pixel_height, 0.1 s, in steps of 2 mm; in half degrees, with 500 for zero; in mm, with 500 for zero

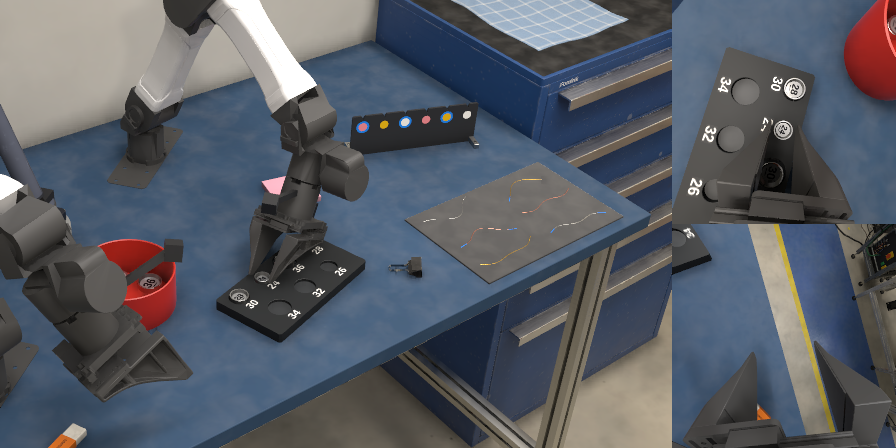R -141 950 998, 56 83 -2, 51 -36 -78, 75. L -43 1051 1303, -25 86 -44, -87 -1 49, 32. Camera 1931, 4 59 81, 100 -6 0

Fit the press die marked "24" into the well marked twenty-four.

R169359490 L262269442500500500510
